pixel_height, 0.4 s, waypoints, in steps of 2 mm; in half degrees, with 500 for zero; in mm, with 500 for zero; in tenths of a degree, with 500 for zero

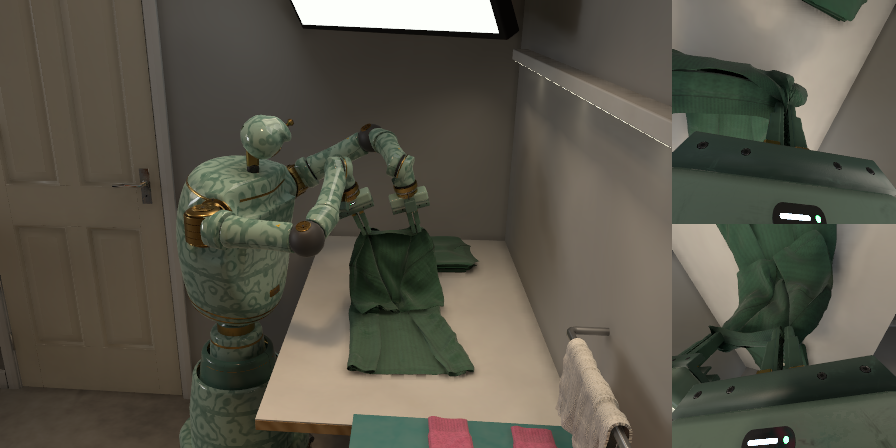R 83 643 1787, 38 91 13, -92 38 2, 5. L 235 644 1799, 26 96 14, 97 -26 -1, 4. Base. Camera 1708, 0 33 94, 100 1 0

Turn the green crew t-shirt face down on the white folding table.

R364242503503498508502 L413240503503499508496 B500500500
